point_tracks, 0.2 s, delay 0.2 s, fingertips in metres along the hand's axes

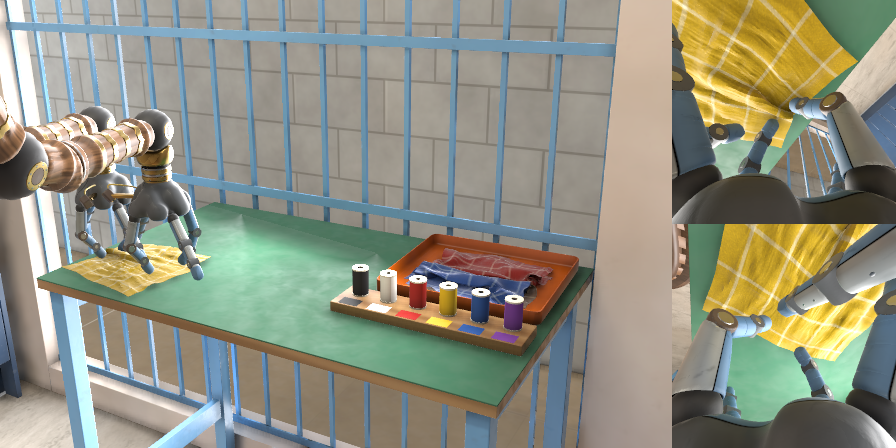R -359 79 1633, 2 94 33, 79 -22 57, 55, tips 0 -38 179, 146 0 158, 0 37 179, -146 0 157. L -508 54 1751, 2 94 33, -75 23 -62, 30, tips 0 24 179, 146 0 158, 0 -25 179, -146 0 158. Base. Camera 618, -2 -94 -33
0: (159.3, 206.3, 1.593)
1: (148.4, 264.7, 1.612)
2: (181.1, 255.9, 1.654)
3 thumb: (0.000, -0.038, 0.179)
4 index: (0.146, 0.000, 0.158)
5 middle: (0.000, 0.037, 0.179)
6 ring: (-0.146, 0.000, 0.157)
10: (104.2, 196.3, 1.712)
11: (100.3, 249.8, 1.736)
12: (120.7, 244.2, 1.767)
13 thumb: (0.000, 0.024, 0.179)
14 index: (0.146, 0.000, 0.158)
15 middle: (0.000, -0.025, 0.179)
16 ring: (-0.146, 0.000, 0.158)
base: (0.000, 0.000, 0.000)

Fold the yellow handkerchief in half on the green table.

3 thumb: (0.000, -0.037, 0.178)
5 middle: (0.000, 0.038, 0.179)
10: (104.8, 196.7, 1.713)
11: (101.7, 249.9, 1.738)
12: (120.6, 244.7, 1.767)
14 index: (0.146, 0.000, 0.157)
15 middle: (0.000, -0.024, 0.179)
16 ring: (-0.146, 0.000, 0.157)
